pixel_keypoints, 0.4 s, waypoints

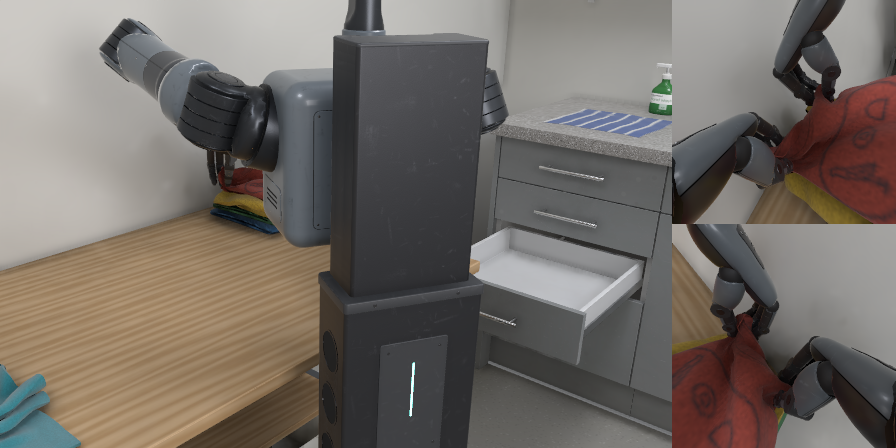R -183 -144 1858, -5 93 36, -92 -18 33, 3, tips 15 32 124, 24 52 125, 6 52 126, -13 47 121. L -264 -106 1778, -3 92 39, 30 38 -88, 0, tips 19 -44 121, 25 -66 123, 6 -55 128, -13 -53 121. Base. Camera 1394, 2 -94 -34

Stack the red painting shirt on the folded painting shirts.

R428345500430415501424414500t508543478i498475487m500483490r499500500 L389363500t504468480i499517495m500520489r500500500 B500500500
